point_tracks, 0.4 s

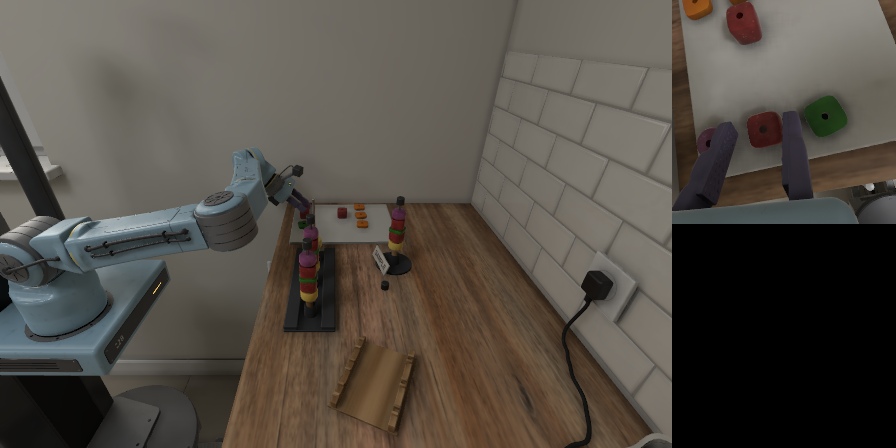R -100 -48 981, 73 61 30, -6 50 -87, 40. Camera 503, 1 -87 -50
0: (268.7, 180.3, 0.945)
1: (302.4, 202.1, 1.007)
2: (299.5, 211.4, 0.955)

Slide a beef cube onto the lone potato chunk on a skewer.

0: (270.9, 187.3, 0.960)
1: (304.0, 208.3, 1.022)
2: (301.2, 217.8, 0.970)
